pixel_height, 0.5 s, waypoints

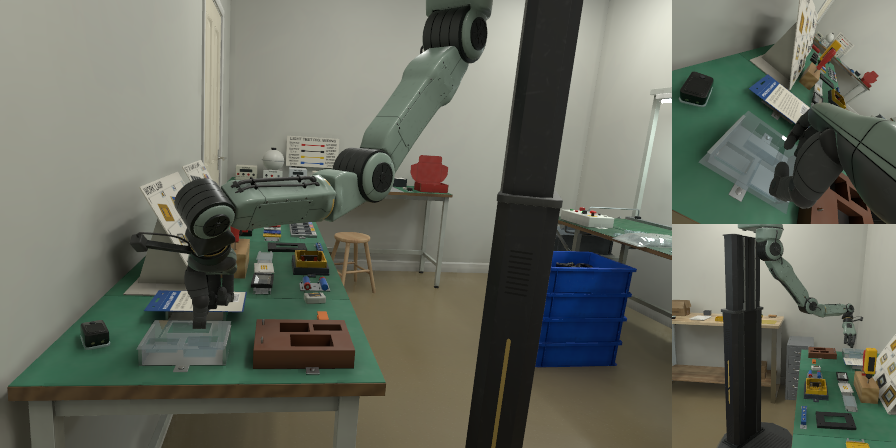R -219 347 781, 0 100 0, -13 0 99, 13, tips 22 33 129, 23 79 130, 8 52 90, -13 48 80. Base. Camera 410, 1 19 98, 100 -6 0

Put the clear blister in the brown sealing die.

R198340027t500500500i500500501m500500501r500500500 B500500500
